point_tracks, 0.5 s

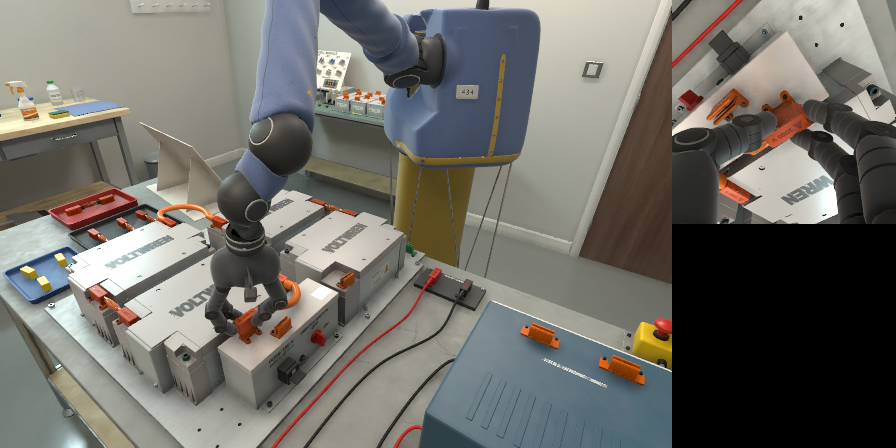R -163 174 709, -12 80 59, -97 3 -24, 18, tips 0 -18 174, 15 27 178, -15 17 179. Base. Camera 538, 0 -87 -50
0: (245.2, 270.1, 0.638)
1: (256.9, 316.8, 0.713)
2: (235.7, 318.6, 0.704)
3: (0.000, -0.018, 0.174)
4: (0.015, 0.027, 0.178)
5: (-0.015, 0.017, 0.179)
base: (0.000, 0.000, 0.000)

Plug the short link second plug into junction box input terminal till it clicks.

0: (247.9, 274.8, 0.656)
1: (254.7, 319.4, 0.730)
2: (242.2, 320.8, 0.724)
3: (0.000, -0.003, 0.167)
4: (0.015, 0.007, 0.172)
5: (-0.015, -0.005, 0.170)
base: (0.000, 0.000, -0.001)
